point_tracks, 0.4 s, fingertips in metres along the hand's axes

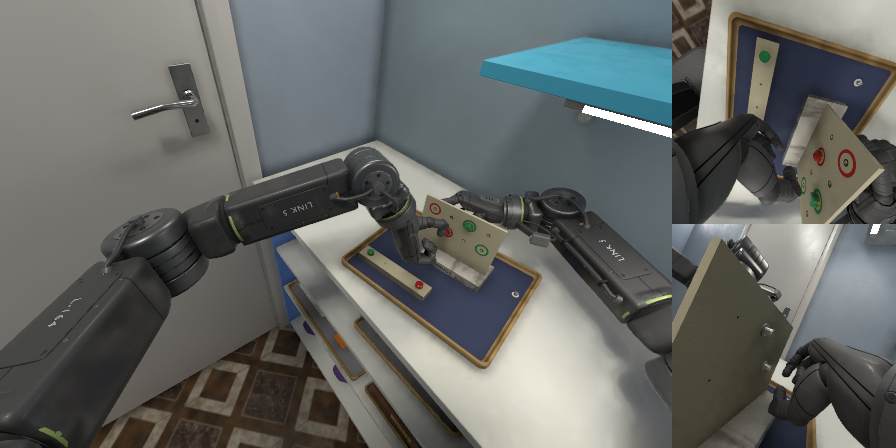R 206 4 591, -70 54 47, -64 -77 -7, 7, tips 15 26 90, 15 53 92, 6 36 62, -8 34 55, -18 33 50. L 184 34 517, 94 13 30, 26 -86 -44, 14, tips 14 -21 91, 14 -58 92, 5 -37 62, -8 -34 55, -17 -33 50. Base. Camera 449, 0 -75 -66
0: (494.9, 189.8, 0.534)
1: (441.7, 230.1, 0.592)
2: (433.6, 220.0, 0.590)
3 thumb: (0.015, 0.026, 0.090)
4 index: (0.015, 0.053, 0.092)
5 middle: (0.006, 0.036, 0.062)
6 ring: (-0.008, 0.034, 0.055)
7 little: (-0.018, 0.033, 0.050)
10: (378.5, 234.1, 0.480)
11: (444.1, 234.1, 0.509)
12: (436.0, 250.2, 0.524)
13 thumb: (0.014, -0.021, 0.091)
14 index: (0.014, -0.058, 0.092)
15 middle: (0.005, -0.037, 0.062)
16 ring: (-0.008, -0.034, 0.055)
17 little: (-0.017, -0.033, 0.050)
base: (0.000, 0.000, 0.000)

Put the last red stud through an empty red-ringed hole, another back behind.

0: (482.2, 185.9, 0.536)
1: (433.7, 223.8, 0.613)
2: (425.1, 215.4, 0.608)
3 thumb: (0.015, 0.025, 0.090)
4 index: (0.015, 0.054, 0.092)
10: (378.0, 242.8, 0.466)
11: (439.2, 239.2, 0.511)
12: (434.6, 258.1, 0.516)
17 little: (-0.018, -0.034, 0.049)
